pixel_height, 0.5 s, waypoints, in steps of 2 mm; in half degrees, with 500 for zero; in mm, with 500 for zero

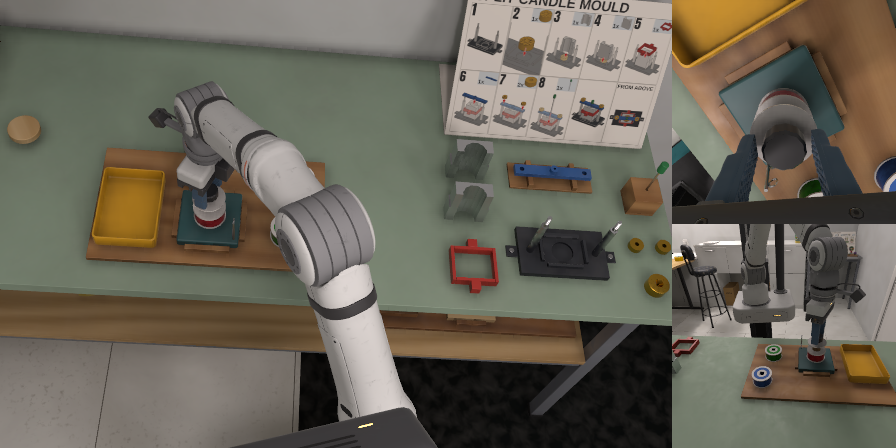R -98 1171 754, 0 100 1, 41 -1 91, 43. Camera 2084, 9 85 51, 99 -11 0

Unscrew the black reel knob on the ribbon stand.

R208190457500548501500
